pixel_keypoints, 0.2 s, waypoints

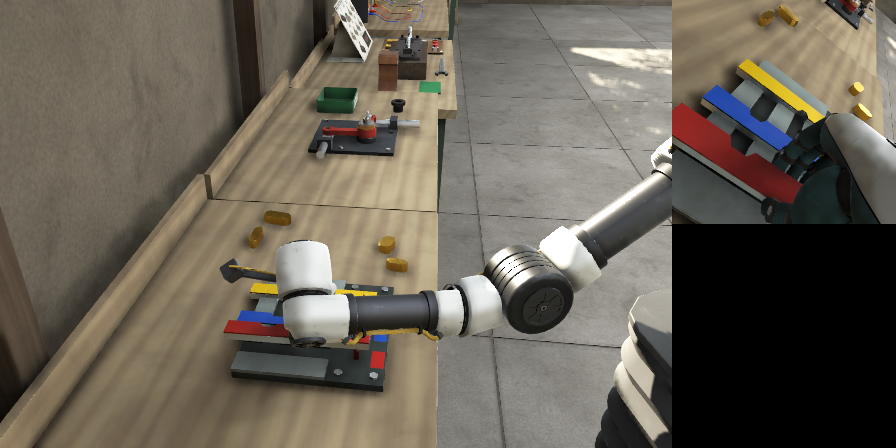R -63 174 1001, -7 86 51, 8 -51 86, 24, tips 17 28 124, 21 67 126, 3 66 125, -12 66 121, -27 63 109. Base. Camera 723, -1 -87 -50

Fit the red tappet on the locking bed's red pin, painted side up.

R467568514460664519463647507t502534486i499479493m501490496r501496498 B500500500
